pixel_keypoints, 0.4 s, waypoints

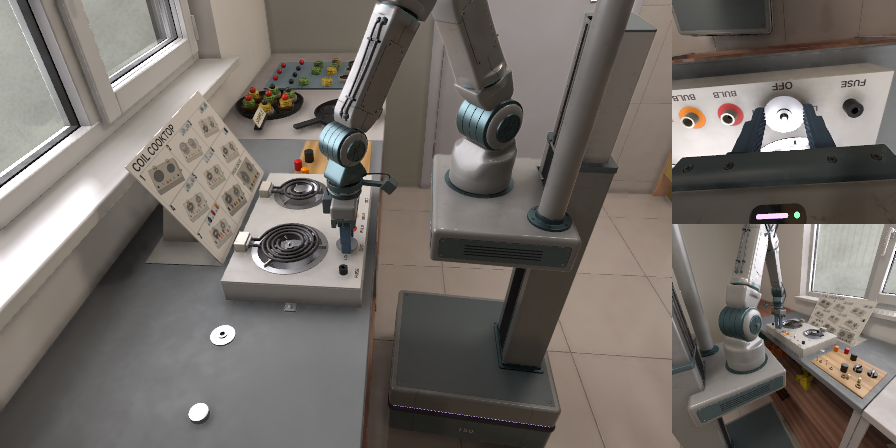R 24 34 937, 5 80 60, -12 60 -79, 42. Base. Camera 668, -4 -80 -60

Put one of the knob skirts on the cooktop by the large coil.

R508456505512515502509539508 B500500500
